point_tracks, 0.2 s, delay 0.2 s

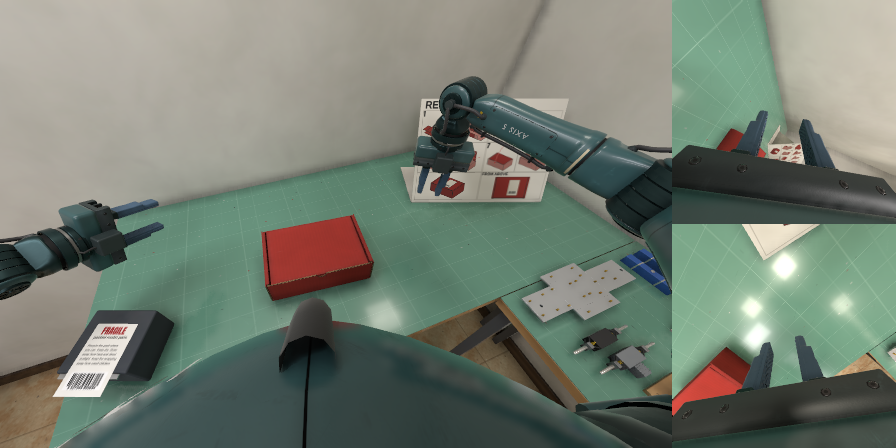R 227 -86 591, 0 66 75, 97 19 -17, 30. L -378 -17 501, 40 -39 83, 14 -87 -48, 43. Base. Head -5 49. Camera 550, 0 -66 -75
0: (445.0, 142.7, 0.501)
1: (417.8, 186.0, 0.595)
2: (439.2, 189.3, 0.587)
10: (77.0, 241.6, 0.401)
11: (148.0, 200.9, 0.486)
12: (154.7, 228.1, 0.516)
base: (0.000, 0.000, 0.000)
head: (-0.081, 0.850)

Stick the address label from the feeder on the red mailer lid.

0: (444.4, 142.7, 0.502)
1: (417.4, 186.0, 0.596)
2: (438.8, 189.3, 0.587)
10: (50.5, 245.2, 0.406)
11: (122.5, 198.6, 0.473)
12: (135.4, 223.9, 0.511)
head: (-0.080, 0.850)
